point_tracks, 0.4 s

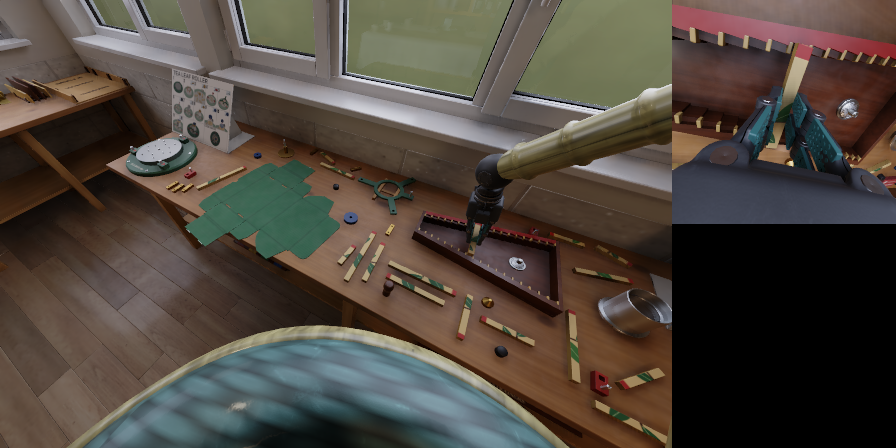R 439 35 755, 18 72 67, 85 23 -47, 16. Base. Head 15 49. Camera 1393, 0 -65 -76
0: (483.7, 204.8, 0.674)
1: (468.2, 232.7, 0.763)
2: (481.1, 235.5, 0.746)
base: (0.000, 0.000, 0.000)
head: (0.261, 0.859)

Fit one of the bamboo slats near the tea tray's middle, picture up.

0: (482.6, 206.8, 0.679)
1: (468.5, 234.5, 0.767)
2: (479.0, 236.9, 0.753)
